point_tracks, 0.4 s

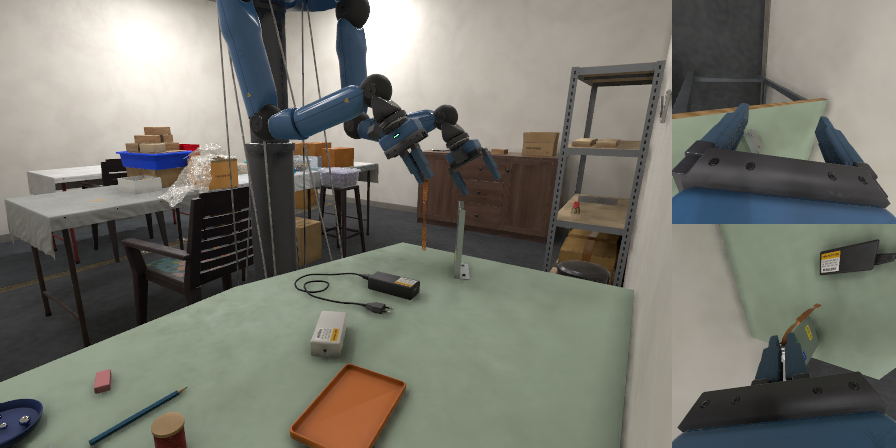R 201 -110 885, 49 87 -3, -71 42 56, 11. L 424 -119 1142, 44 89 -10, 63 -38 -67, 94. Base. Camera 383, 0 -97 -26
0: (397.1, 129.2, 0.888)
1: (428.8, 171.5, 0.876)
2: (417.5, 178.1, 0.893)
10: (460.2, 146.8, 1.155)
11: (497.0, 173.4, 1.104)
12: (462.7, 191.0, 1.181)
base: (0.000, 0.000, 0.000)

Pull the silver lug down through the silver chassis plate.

0: (397.4, 129.0, 0.890)
1: (427.1, 172.3, 0.881)
2: (419.8, 176.6, 0.892)
10: (460.2, 146.8, 1.157)
11: (496.9, 173.4, 1.106)
12: (462.7, 191.0, 1.183)
base: (-0.003, 0.048, -0.084)
